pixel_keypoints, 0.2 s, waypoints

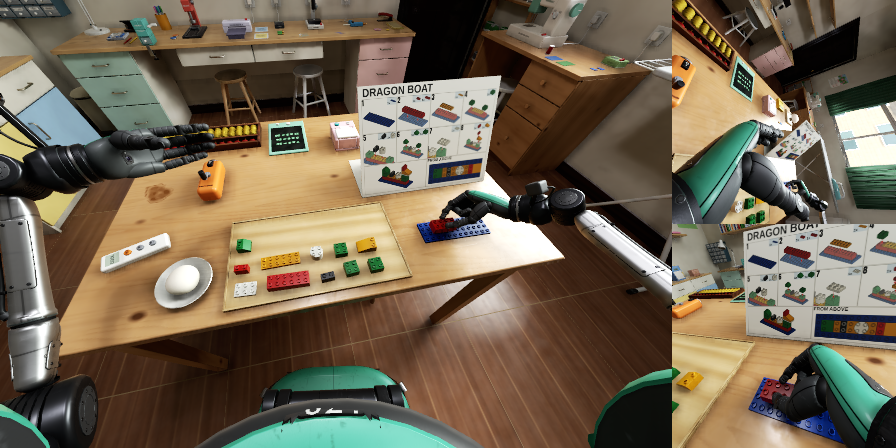R 294 -10 592, -67 55 50, -18 -77 61, 6, tips 15 32 124, 15 62 125, 7 45 66, -10 42 59, -22 41 54. L -255 -148 378, 99 -10 -8, -2 51 -86, 96, tips 15 12 123, 21 -106 124, 4 -106 125, -13 -107 122, -28 -104 102. Base. Head -2 44. Camera 511, 0 -61 -79

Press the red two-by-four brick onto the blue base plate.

R654452500609498504606489496t500504499i500497499m500500500r500500500l500500500
